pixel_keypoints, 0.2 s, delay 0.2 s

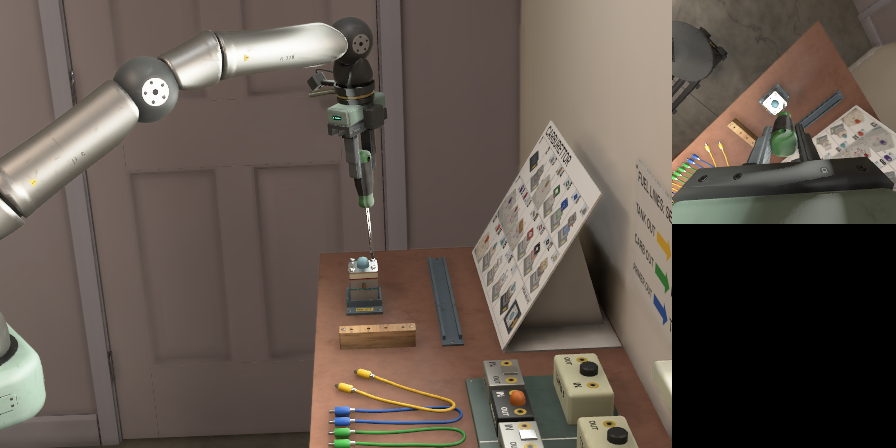R 46 -98 1937, 10 92 38, 59 -36 72, 32. Base. Camera 845, -5 -93 -35

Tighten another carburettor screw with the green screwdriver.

R520319502514419511540416492 B500500500
